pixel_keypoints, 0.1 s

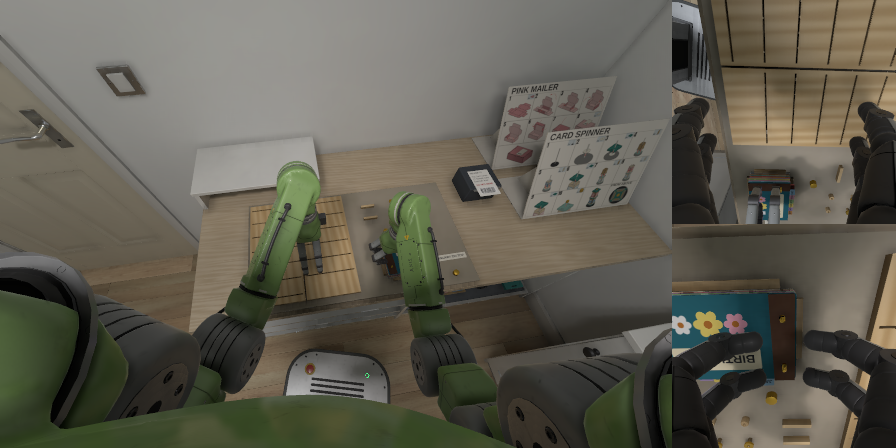R 167 98 809, 1 51 86, -99 14 -7, 32, tips 18 -24 130, 18 24 131, -18 24 131, -18 -24 131. L -72 55 721, 0 51 86, -16 -85 51, 126, tips 18 74 147, 18 -75 147, -18 -74 147, -18 74 147. Base. Camera 813, 0 -52 -86

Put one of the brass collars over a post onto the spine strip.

R562515482563542485544546484t500500500i500500500m500500500r500500500 L468494500t500500500i500500500m500500500r500500500 B500500500
